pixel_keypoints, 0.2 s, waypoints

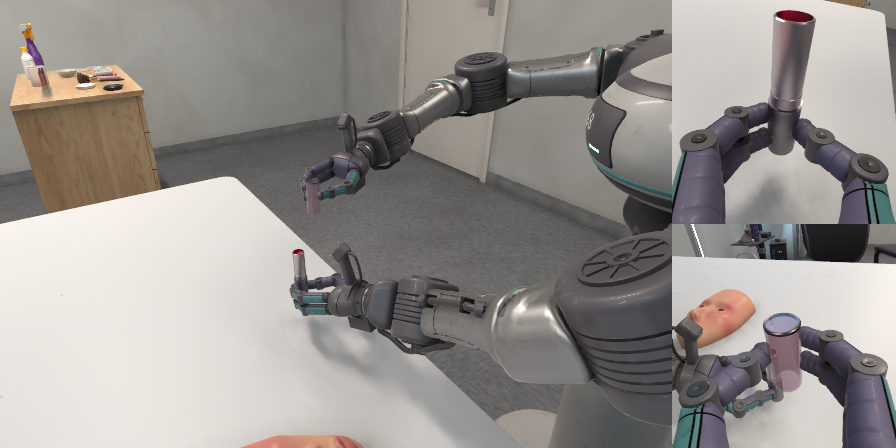R -25 -40 586, -58 52 -62, -80 -26 54, 10, tips 0 -11 95, 8 11 97, -8 11 97. L -37 81 580, -73 -4 68, 64 -38 67, 9, tips 0 9 95, 8 -11 97, -8 -10 96. Camera 384, -3 -89 -46

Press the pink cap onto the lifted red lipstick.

R534388487491452489478447479t500529478i500475485m500475485 L545639513475606506463617516t500473480i500526484m500523486
